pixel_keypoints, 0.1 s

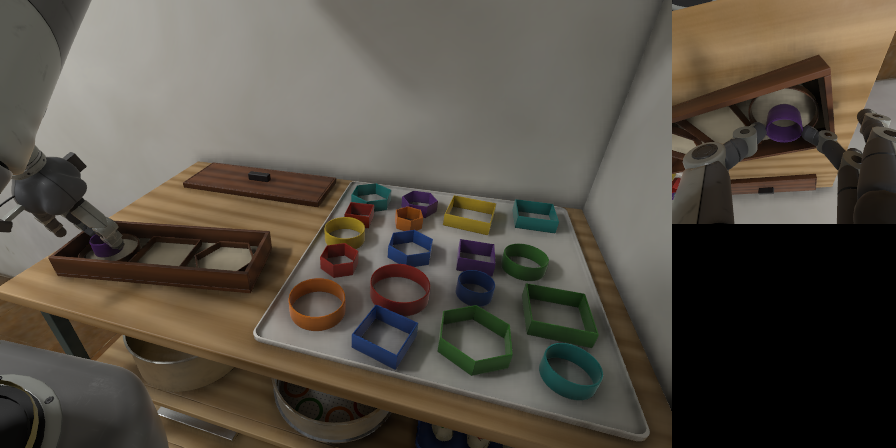R -452 19 727, 17 62 77, -87 -28 42, 47, tips 0 -36 176, 30 102 173, 0 34 178, -30 102 173. Base. Camera 458, -2 -85 -53

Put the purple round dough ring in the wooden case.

R222457508276525511260513502t500504499i500500500m500494498r500500500 B500500500
